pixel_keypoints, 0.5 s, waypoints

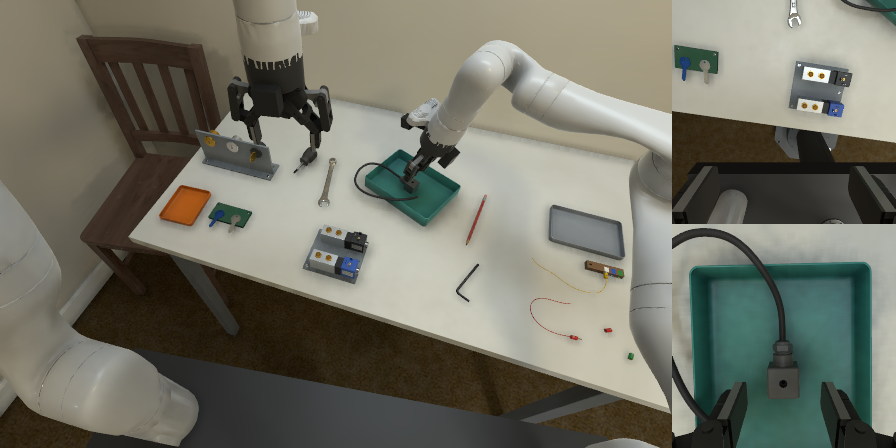R 201 -134 880, -18 42 89, 71 -57 41, 52. L -79 -133 558, 0 58 81, 99 14 -10, 85. Camera 1496, 0 -58 -81

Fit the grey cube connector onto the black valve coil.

R599392535569444532586421531
